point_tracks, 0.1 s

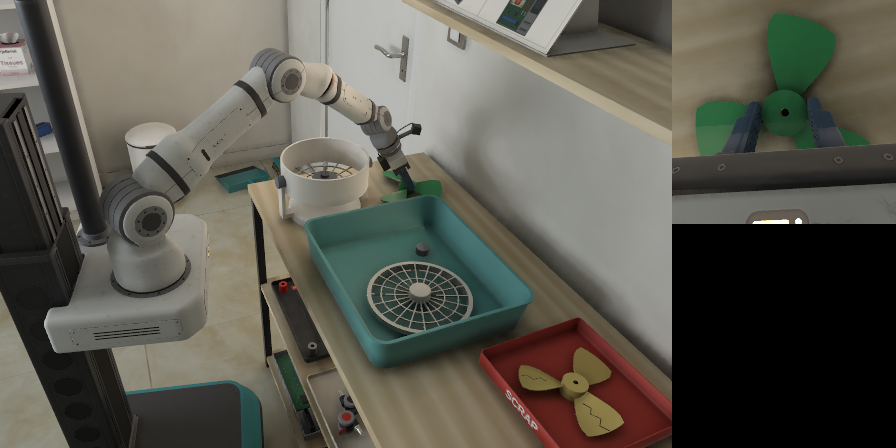R 206 -123 1618, 45 67 59, 20 57 -80, 46. Base. Camera 866, 2 -82 -58
0: (390.1, 148.9, 1.547)
1: (403.2, 174.4, 1.644)
2: (410.0, 186.0, 1.591)
base: (0.000, 0.000, 0.000)

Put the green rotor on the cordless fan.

0: (390.1, 149.1, 1.547)
1: (405.3, 177.9, 1.628)
2: (408.0, 182.5, 1.608)
